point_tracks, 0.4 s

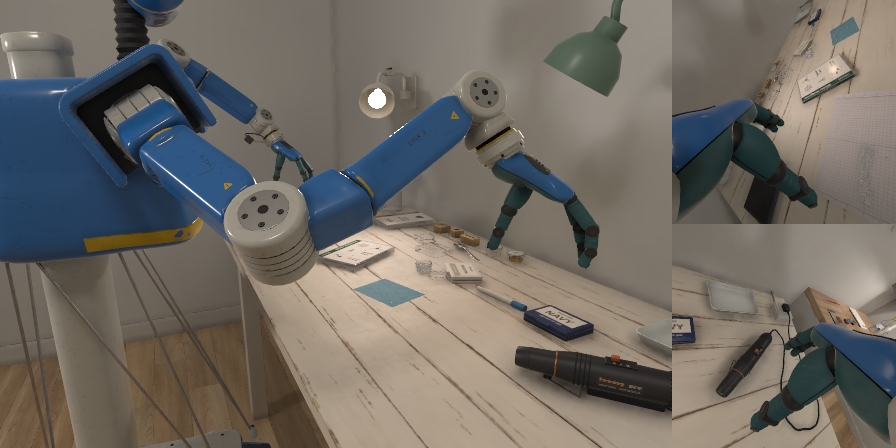R 282 34 661, 0 96 27, 89 13 -45, 96, tips 15 -12 123, 21 106 124, 4 106 125. L -143 -134 1525, 3 97 26, -94 -5 33, 96, tips 15 12 123, 21 -106 124, 4 -106 125. Camera 1189, -4 -97 -25
0: (547.2, 162.1, 0.628)
1: (493.6, 241.4, 0.687)
2: (582.8, 254.0, 0.635)
3: (0.015, -0.012, 0.123)
4: (0.021, 0.106, 0.124)
5: (0.004, 0.106, 0.125)
10: (288.6, 144.1, 1.495)
11: (274.7, 181.1, 1.545)
12: (307.3, 182.0, 1.506)
13: (0.015, 0.012, 0.123)
14: (0.021, -0.106, 0.124)
15: (0.004, -0.106, 0.125)

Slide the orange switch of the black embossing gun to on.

0: (544.6, 160.8, 0.629)
1: (490.5, 239.7, 0.688)
2: (579.1, 252.9, 0.636)
4: (0.021, 0.105, 0.124)
5: (0.004, 0.107, 0.125)
10: (288.9, 144.3, 1.495)
11: (274.9, 181.2, 1.545)
12: (307.6, 182.2, 1.506)
14: (0.021, -0.106, 0.125)
